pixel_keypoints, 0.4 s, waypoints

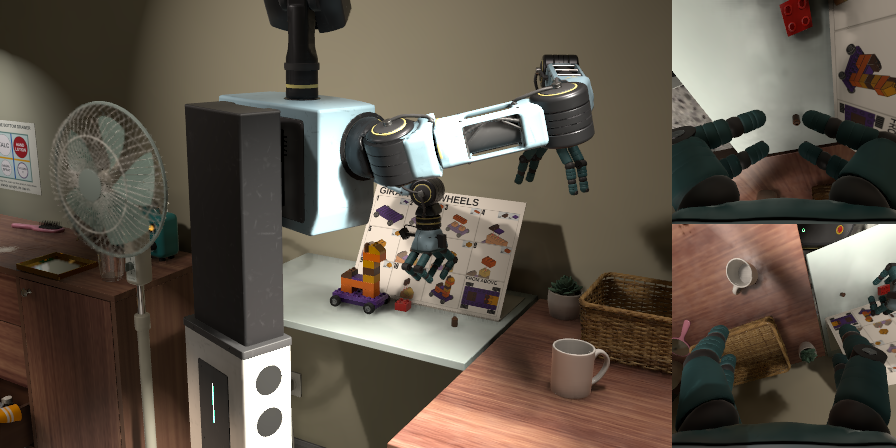R 437 -85 1600, 0 97 26, -64 -20 75, 112, tips 19 -66 131, 19 66 131, -19 66 131, -19 -66 131. L 225 141 1874, 6 98 17, 75 -16 64, 31, tips 19 23 109, 19 -24 109, -19 -23 109, -19 23 109. Base. Camera 721, 0 -97 -26

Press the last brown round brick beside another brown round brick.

R717348500 L622558485631629483617635487i500500500m500500500r500500500 B500500500
